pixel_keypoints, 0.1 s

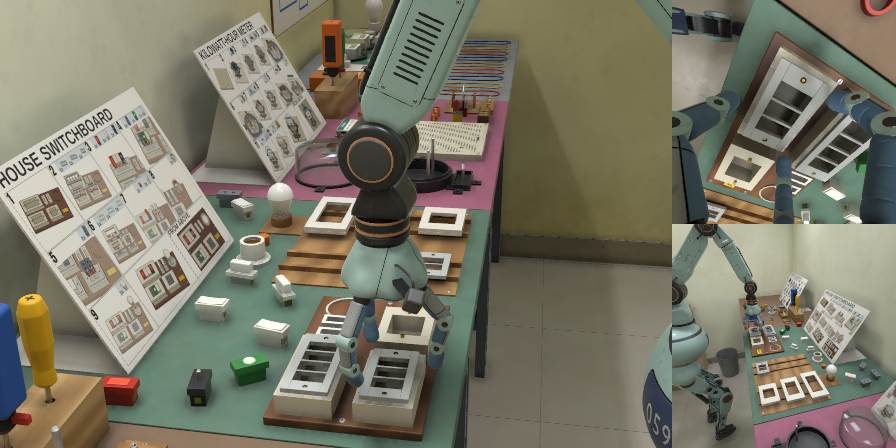R 59 150 1036, 5 91 40, -97 -4 22, 91, tips 0 -55 146, 46 27 146, -46 26 147. Base. Camera 611, -3 -92 -39

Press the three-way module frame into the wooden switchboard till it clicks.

R550553501608693496517693498t500500500i500500500m500500499 B500500500
